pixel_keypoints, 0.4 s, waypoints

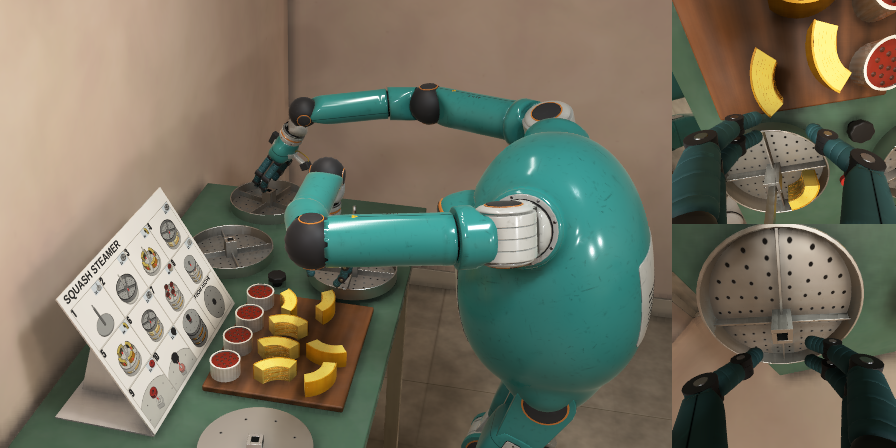R -171 -112 2270, -40 66 63, -52 40 -75, 46, tips 0 -32 145, 12 31 147, -12 31 147. L -23 106 1879, -2 87 50, -91 -23 35, 48, tips 0 33 146, 12 -32 147, -12 -32 147. Base. Camera 1097, 2 -87 -49

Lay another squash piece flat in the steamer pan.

R450383500441426501424441499t500500500i500500500m500500500 L492520477475591475509599480t500500500i500500500m500500500 B500500500
